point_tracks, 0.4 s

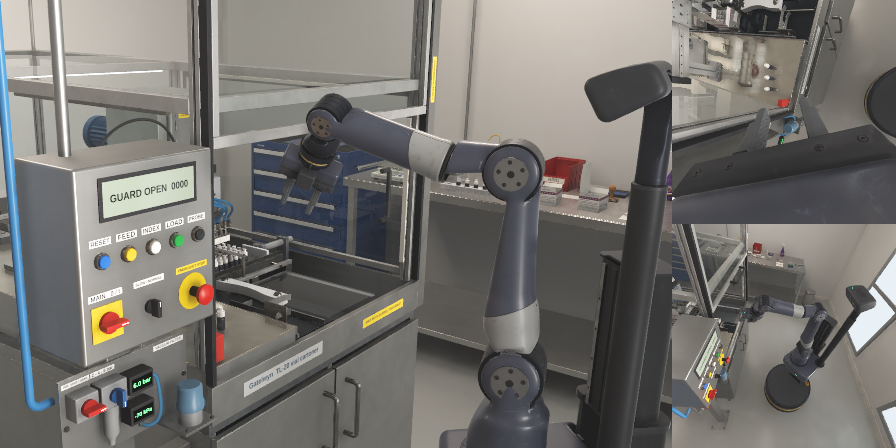R -77 -44 1509, -30 66 69, 92 38 3, 42. Camera 1656, 3 -97 -26
0: (313.2, 158.0, 1.427)
1: (282.1, 195.3, 1.508)
2: (310.9, 207.2, 1.510)

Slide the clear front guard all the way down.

0: (342.5, 123.4, 1.494)
1: (312.5, 158.6, 1.582)
2: (337.8, 173.6, 1.574)
